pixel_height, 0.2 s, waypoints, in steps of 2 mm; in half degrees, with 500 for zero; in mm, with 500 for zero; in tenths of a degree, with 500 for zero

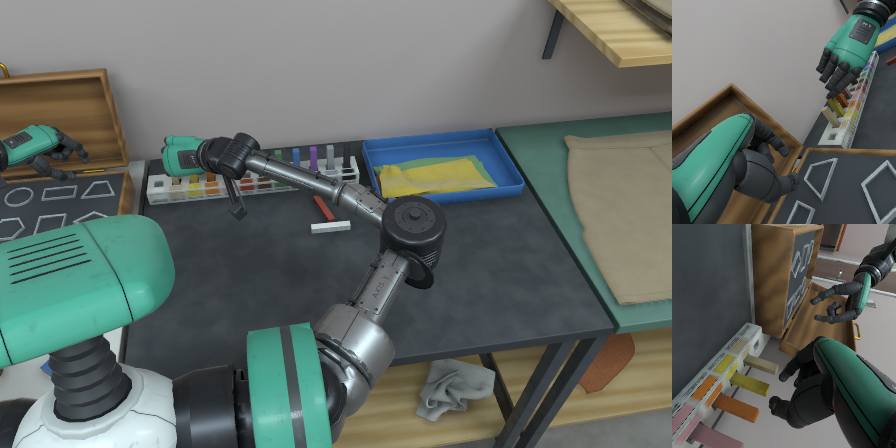R -297 685 851, -18 51 84, -97 2 -23, 11, tips 15 28 124, 15 65 126, 6 43 74, -10 40 66, -22 39 59. L -498 667 801, 29 88 37, -55 47 -69, 12, tips 15 -28 125, 16 -67 126, 6 -43 74, -10 -40 66, -22 -39 59. Base. Camera 1593, 1 72 70, 100 -1 0

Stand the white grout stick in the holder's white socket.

R187158456498501501501t500500500i500500500m500500500r500500499l500500500 L075166463500500500499t500500500i500500500m500500499r500500500l500500500 B500500500
